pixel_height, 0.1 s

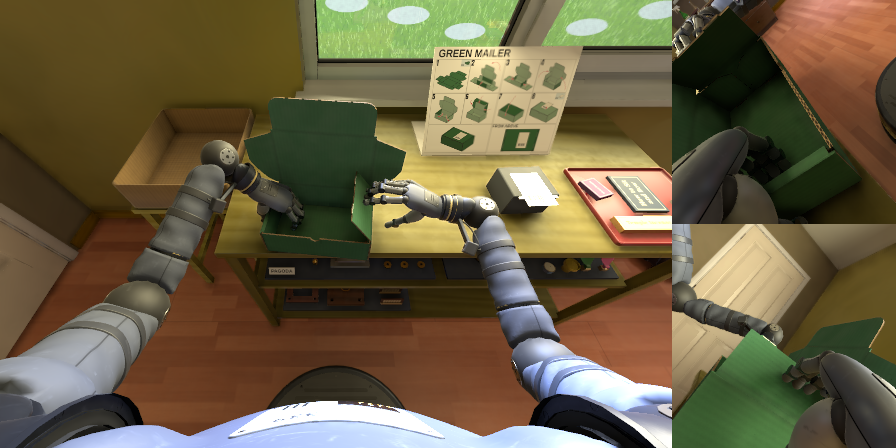R 104 500 394, -80 58 14, -57 -81 9, 88, tips 15 -5 124, 21 98 126, 4 98 125, -13 99 121, -28 98 105. L -143 566 409, -4 100 1, -100 -4 8, 49, tips 14 -14 124, 21 -78 126, 4 -79 125, -12 -80 121, -27 -81 110. Base. Head 0 54. Camera 585, 0 81 58, 100 0 0

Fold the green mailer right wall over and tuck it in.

R370211078499497499501t500500500i500501500m500500500r500499500l500500500 L281226003500500504506t500500500i499491501m500498501r500500500l500500500 B500500500
